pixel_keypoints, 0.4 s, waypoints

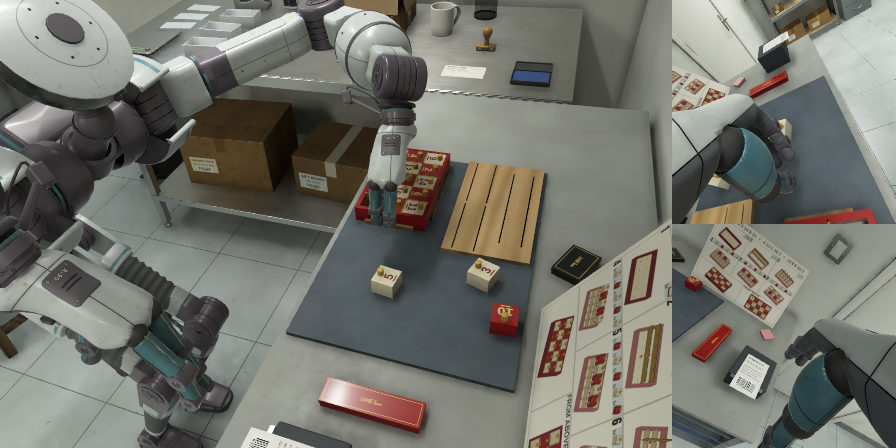R -212 158 590, 8 75 65, 93 18 -33, 119, tips 21 -14 152, 30 130 154, 6 130 155. L 96 -23 1049, 8 75 66, 13 -66 74, 14, tips 21 -41 153, 34 -76 155, 9 -76 154. Base. Camera 765, -9 -76 -65

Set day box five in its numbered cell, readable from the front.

R266604500257690500360740500t500500500 L540470416546536425540559421t500500500i500500499m500500500 B500500500
